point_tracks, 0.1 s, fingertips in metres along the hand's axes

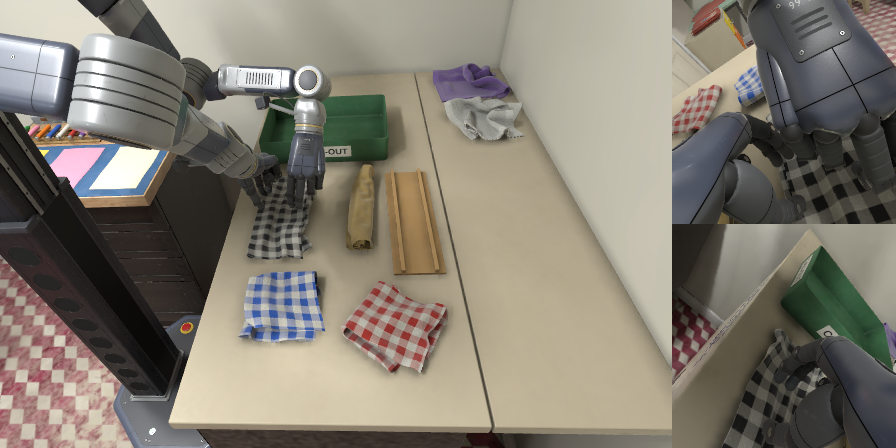R -163 -63 926, 20 70 68, 5 -70 71, 38, tips 15 20 124, 24 74 125, 7 74 126, -10 40 66, -21 39 60. L -86 -63 921, -9 72 69, 4 -69 72, 38, tips 15 -20 124, 24 -74 125, 6 -73 125, -10 -40 66, -22 -39 60. Base. Camera 641, -7 -72 -70
0: (242.8, 150.7, 0.844)
1: (259.5, 203.6, 0.906)
2: (264.1, 186.5, 0.947)
3 thumb: (0.015, 0.020, 0.124)
4 index: (0.024, 0.074, 0.125)
5 middle: (0.007, 0.074, 0.126)
6 ring: (-0.010, 0.040, 0.066)
7 little: (-0.021, 0.039, 0.060)
10: (297.7, 149.0, 0.838)
11: (297.8, 186.2, 0.942)
12: (294.9, 203.0, 0.900)
13 thumb: (0.015, -0.020, 0.124)
14 index: (0.024, -0.074, 0.125)
15 middle: (0.006, -0.073, 0.125)
16 ring: (-0.010, -0.040, 0.066)
17 little: (-0.022, -0.039, 0.060)
base: (0.000, 0.000, 0.000)

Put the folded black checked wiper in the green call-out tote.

0: (243.1, 151.5, 0.845)
1: (259.9, 204.0, 0.907)
2: (264.2, 186.8, 0.948)
3 thumb: (0.015, 0.021, 0.124)
4 index: (0.024, 0.074, 0.126)
5 middle: (0.006, 0.074, 0.126)
6 ring: (-0.010, 0.041, 0.066)
10: (297.9, 149.6, 0.839)
11: (298.0, 186.7, 0.943)
12: (295.1, 203.6, 0.901)
16 ring: (-0.010, -0.040, 0.065)
